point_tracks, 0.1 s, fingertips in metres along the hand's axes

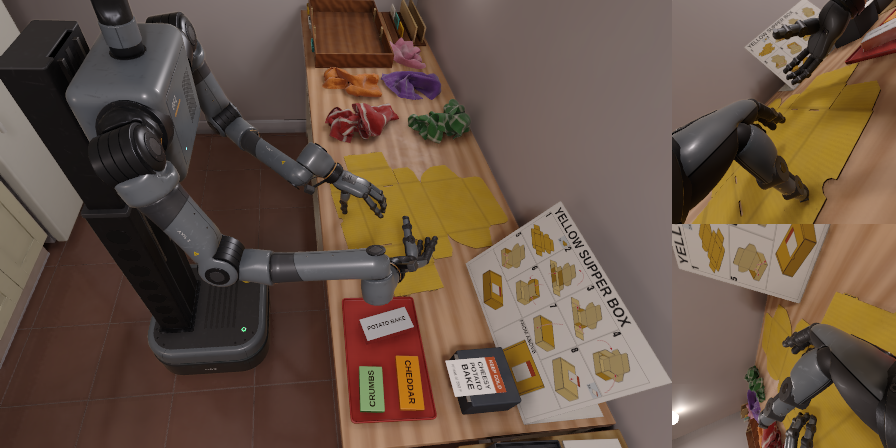R 218 19 1023, 21 -87 45, 68 46 57, 96, tips 17 -13 122, 29 106 123, 6 107 125, -18 107 121. L 80 -39 1175, 27 68 68, -92 -4 40, 96, tips 17 11 122, 29 -106 123, 6 -107 125, -18 -107 121. Base. Camera 1743, 6 -62 -78
0: (412.2, 272.6, 0.969)
1: (405.3, 220.1, 0.990)
2: (429.7, 240.0, 1.056)
3 thumb: (0.017, -0.013, 0.122)
4 index: (0.029, 0.106, 0.123)
5 middle: (0.006, 0.107, 0.125)
6 ring: (-0.018, 0.107, 0.121)
10: (352.0, 180.2, 1.093)
11: (343.7, 209.7, 1.198)
12: (380.0, 210.6, 1.152)
13 thumb: (0.017, 0.011, 0.122)
14 index: (0.029, -0.106, 0.123)
15 middle: (0.006, -0.107, 0.125)
16 ring: (-0.018, -0.107, 0.121)
base: (0.000, 0.000, 0.000)

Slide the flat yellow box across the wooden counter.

0: (413.1, 272.9, 0.972)
1: (406.3, 220.5, 0.992)
2: (430.4, 240.4, 1.059)
4 index: (0.029, 0.106, 0.124)
10: (351.2, 183.6, 1.113)
11: (344.8, 212.4, 1.219)
12: (380.1, 212.4, 1.170)
13 thumb: (0.024, 0.006, 0.123)
14 index: (0.030, -0.109, 0.122)
15 middle: (0.006, -0.108, 0.125)
